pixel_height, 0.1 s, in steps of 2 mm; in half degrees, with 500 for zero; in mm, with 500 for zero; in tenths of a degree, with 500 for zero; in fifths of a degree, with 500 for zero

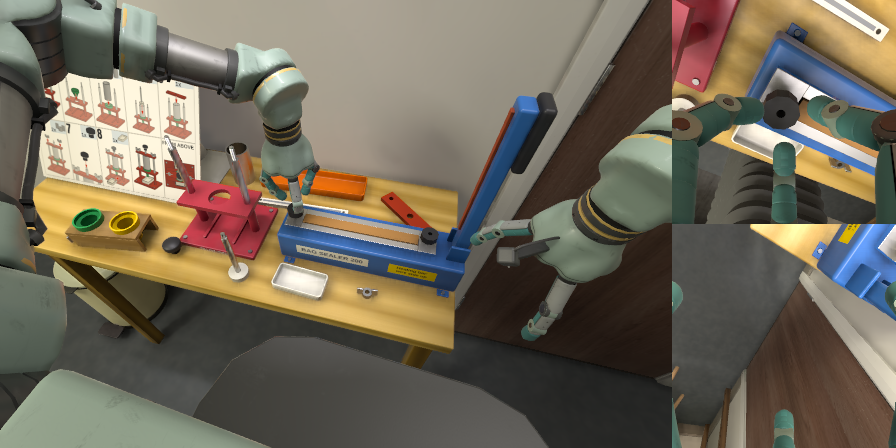R 272 405 244, 1 99 17, 25 -17 95, 142, tips 0 -82 147, 71 41 147, -71 41 147. L -84 473 463, 2 100 4, 70 -4 71, 36, tips 0 27 146, 22 -12 145, -22 -12 146. Base. Head 17 50. Camera 1476, 0 77 64, 100 0 0

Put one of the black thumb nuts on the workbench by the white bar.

R528273536 L294204491496505502506t500502501i503498501m497498501 B500500500 E499500
